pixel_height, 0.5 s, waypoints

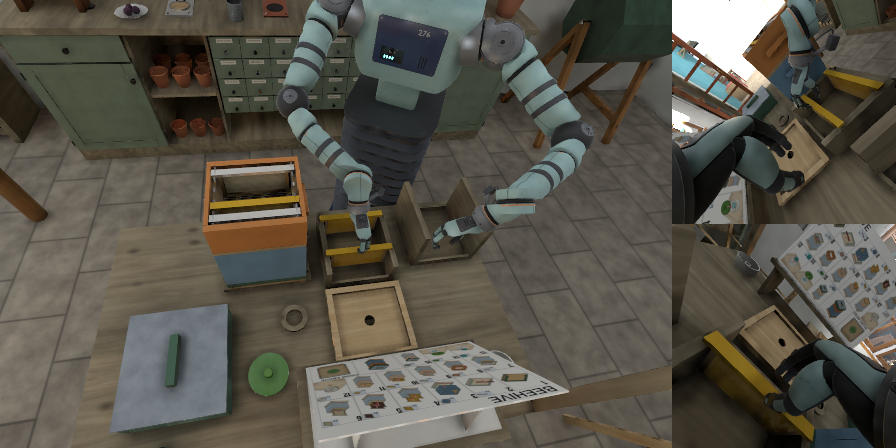R 145 849 518, 0 100 0, 17 0 -99, 26, tips 13 20 104, 18 58 105, 3 59 105. L 348 720 454, 0 100 0, 98 0 17, 31, tips 12 -18 104, 18 -61 105, 4 -61 105. Base. Camera 985, 7 82 57, 100 -8 0

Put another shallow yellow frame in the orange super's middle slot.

R358248105500500500499t500499500m500500500 L444241264500500500501t500501500i500500500m500500500 B500500500
